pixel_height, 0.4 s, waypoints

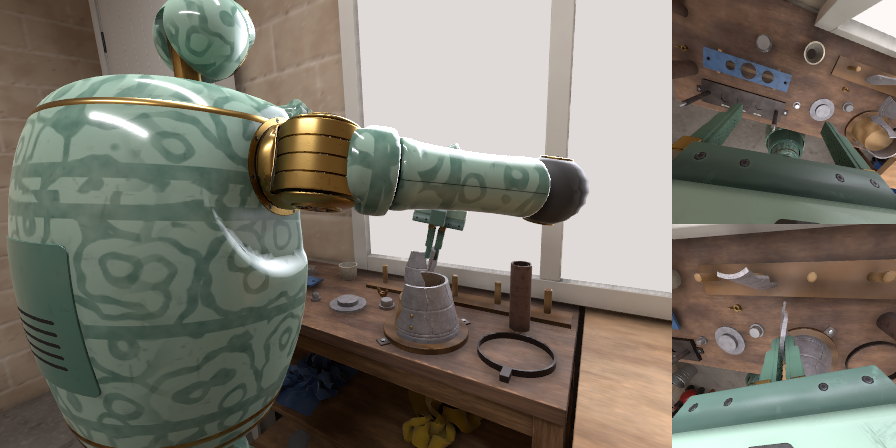R 209 233 764, -19 98 8, 89 21 -40, 6. L -97 88 960, 0 100 0, 84 0 -55, 110. Base. Camera 371, -1 19 98, 100 7 0

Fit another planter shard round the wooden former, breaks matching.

R413257134500552500494 L303192283 B500500500
